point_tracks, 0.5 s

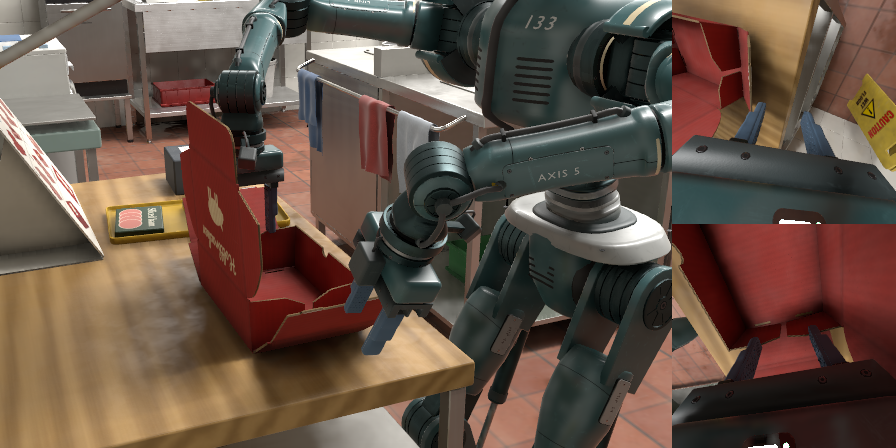R -137 6 1278, 1 94 34, -92 14 -38, 66. L 32 111 931, -32 73 61, 31 68 -66, 50. Base. Camera 523, 0 -94 -34
0: (242.1, 150.5, 1.237)
1: (272.2, 222.7, 1.294)
2: (218.2, 230.7, 1.261)
10: (403.4, 245.8, 0.858)
11: (374.1, 347.3, 0.908)
12: (353.4, 299.1, 0.954)
base: (0.000, 0.000, 0.000)

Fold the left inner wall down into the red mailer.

0: (242.9, 154.3, 1.240)
1: (273.1, 225.8, 1.297)
2: (219.3, 234.2, 1.265)
10: (387.0, 268.5, 0.897)
11: (355.3, 359.9, 0.956)
12: (336.6, 300.3, 1.003)
